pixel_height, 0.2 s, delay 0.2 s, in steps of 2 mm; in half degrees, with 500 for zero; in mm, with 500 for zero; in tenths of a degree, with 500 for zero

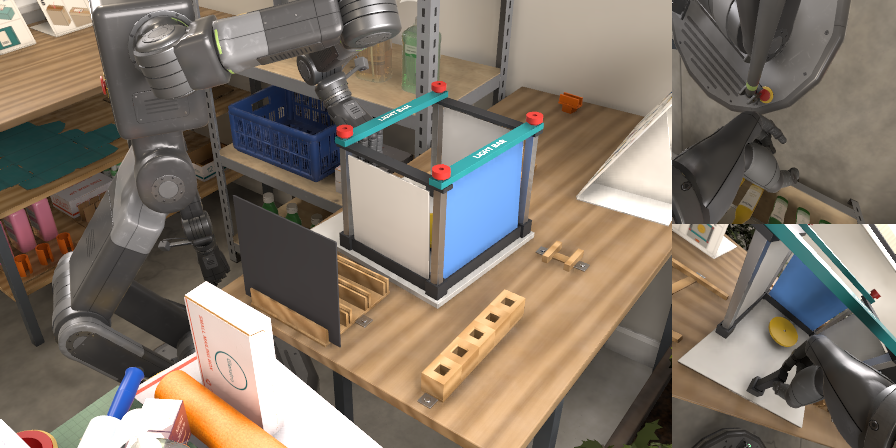R 29 710 1277, 2 100 -2, 69 -3 -72, 3, tips 16 34 124, 16 59 125, 7 45 63, -10 43 56, -22 42 51. L -419 1241 1624, -10 68 73, -30 -72 63, 27, tips 15 -17 124, 15 -76 126, 7 -44 74, -10 -40 66, -21 -39 59. Base. Camera 1629, -3 56 83, 100 5 0

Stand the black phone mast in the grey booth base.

R365167454500500500498t504526489i505475488m500500500r500500500l500500500 L211271194500500500499t500500500i500501500m500500500r500500499l500500500 B500500500
